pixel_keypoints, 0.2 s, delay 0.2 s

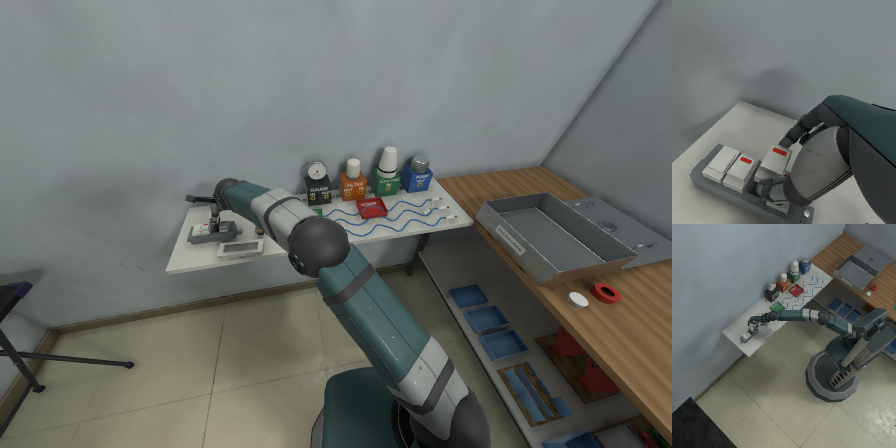R -418 -28 772, -51 67 54, -21 -71 68, 27, tips 15 18 124, 15 75 125, 6 45 63. Base. Camera 623, 0 -71 -71

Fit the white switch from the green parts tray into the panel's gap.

R382447499373491505376483492t501514498i501487497m500500500
